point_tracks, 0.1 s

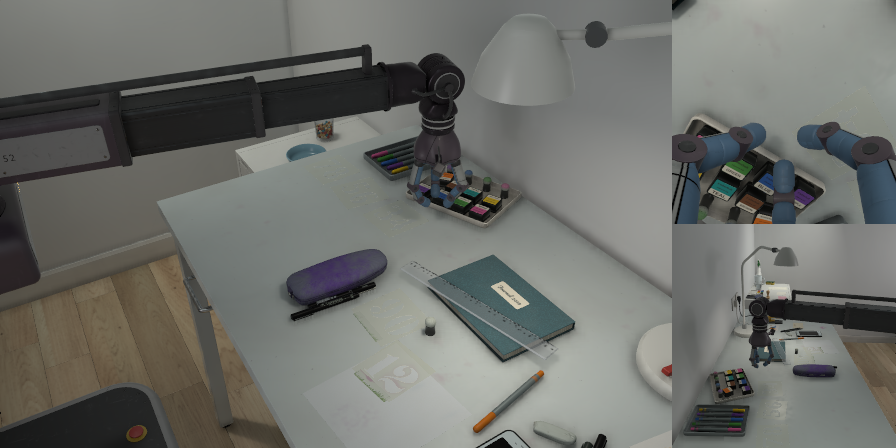R 194 -52 1301, 6 81 58, -82 -29 50, 28, tips 0 -25 146, 18 10 146, -18 10 146. Camera 784, -5 -82 -57
0: (436.5, 141.5, 1.232)
1: (445.8, 199.5, 1.289)
2: (423.8, 192.7, 1.313)
3: (0.000, -0.025, 0.146)
4: (0.018, 0.010, 0.146)
5: (-0.018, 0.010, 0.146)

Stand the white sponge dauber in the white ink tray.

0: (436.3, 157.4, 1.183)
1: (446.0, 217.9, 1.238)
2: (422.5, 209.5, 1.265)
3: (0.000, -0.024, 0.147)
4: (0.021, 0.012, 0.147)
5: (-0.020, 0.012, 0.147)
